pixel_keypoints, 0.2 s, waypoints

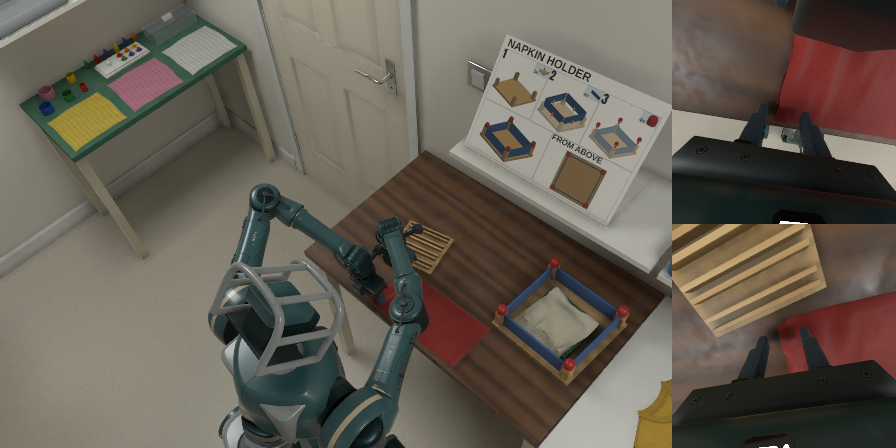R 203 138 1880, 25 60 76, 68 46 -58, 44. L 118 214 1838, 29 57 77, 67 45 -59, 44. Base. Camera 2369, -14 -61 -78

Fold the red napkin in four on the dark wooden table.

R558533501557558500573574500 L528575500
